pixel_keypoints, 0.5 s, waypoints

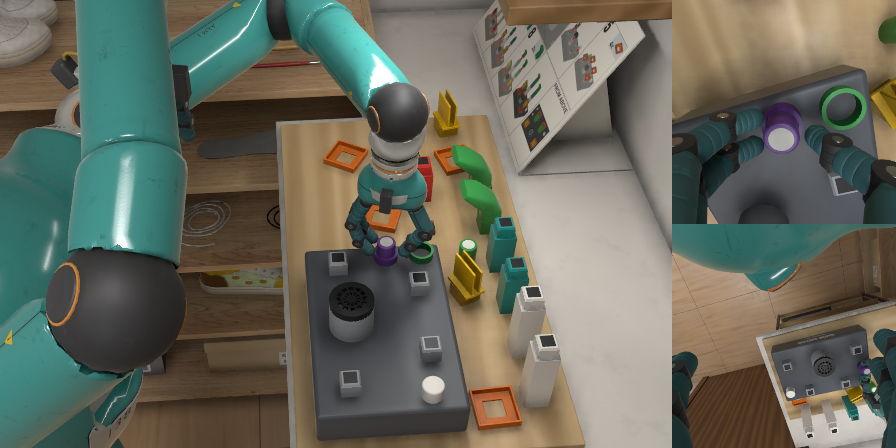R -180 -50 939, 0 71 71, 14 -70 70, 126, tips 0 -75 146, 12 74 147, -12 74 147. L 71 27 1286, -1 69 73, 96 21 -18, 30, tips 0 24 145, 12 -23 147, -12 -23 147. Base. Camera 1030, 0 -71 -71

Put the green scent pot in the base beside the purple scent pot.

R304280500 L558412485573514486534502486t500500500i500500500m500500500
